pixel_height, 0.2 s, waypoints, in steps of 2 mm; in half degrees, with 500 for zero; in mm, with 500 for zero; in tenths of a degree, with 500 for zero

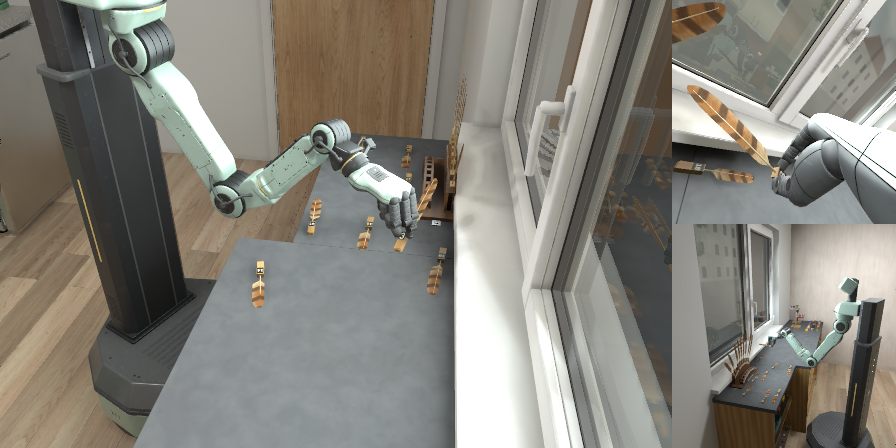R 152 746 1047, 28 93 -22, 67 -35 -65, 2, tips 19 40 148, 22 69 150, 8 54 76, -13 52 68. Base. Camera 1643, 0 57 82, 100 -1 0

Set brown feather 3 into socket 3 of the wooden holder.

R405209455508510483498t502517495i503484494m500500500r500499500 B500500500
